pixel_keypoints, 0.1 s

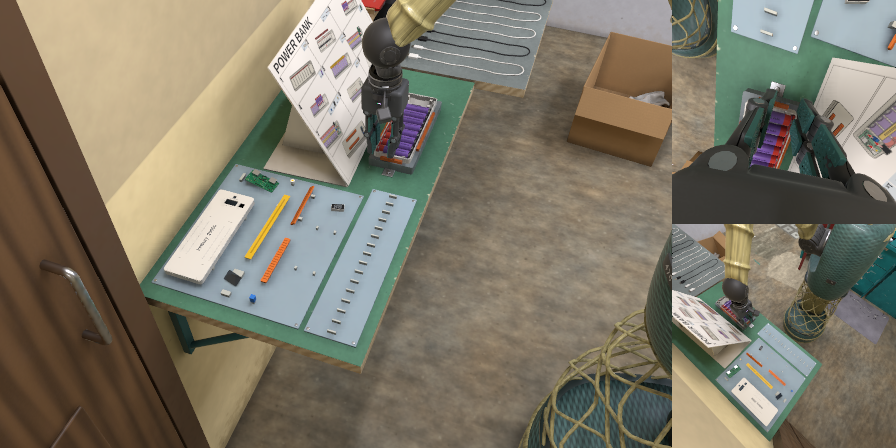R 98 -169 1306, 4 67 74, -93 -25 27, 30. Camera 926, -3 -67 -74

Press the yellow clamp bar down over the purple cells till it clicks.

R536327475547403476524394476
